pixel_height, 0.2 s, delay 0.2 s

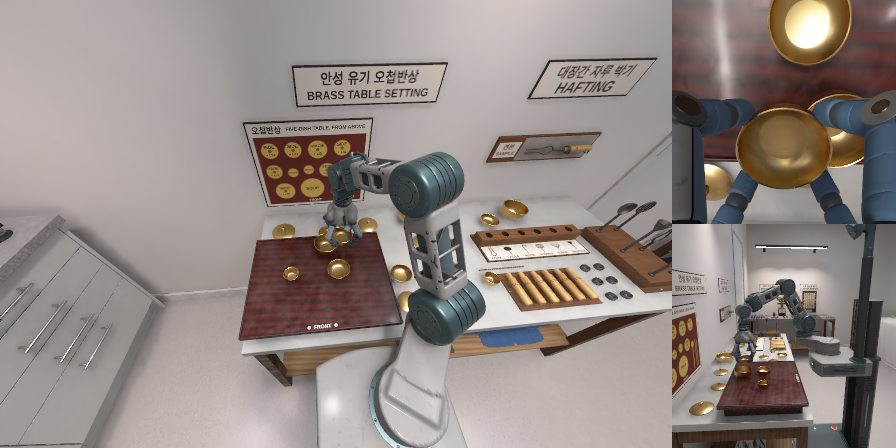R 22 625 542, 1 100 0, -79 1 62, 73, tips 0 -47 157, 47 0 157, 0 46 157, -46 0 157. Base. Camera 782, 0 72 69, 100 0 0

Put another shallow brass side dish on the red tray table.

R312234160500500501485t500509498i484500496m500484496r515500496 B500500500
